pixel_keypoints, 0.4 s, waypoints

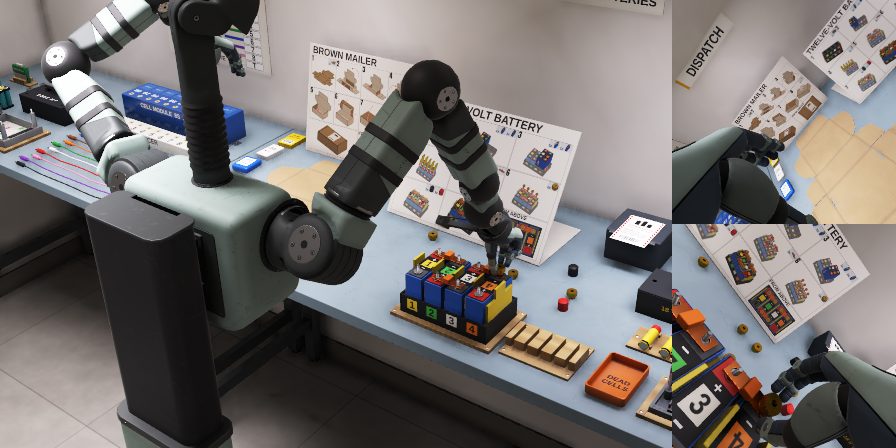R 316 80 1751, 5 86 50, 60 -43 67, 26, tips 12 20 104, 20 58 105, 6 58 105, -8 34 56. L -239 -312 1947, 6 87 50, -63 42 -66, 81, tips 13 10 103, 18 -89 104, 3 -89 105, -11 -90 102. Base. Camera 1087, -6 -87 -50

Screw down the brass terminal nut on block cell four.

R665480499667568499658552500t500501500m500501500r500500500 L382202500372294500405272500 B500500500
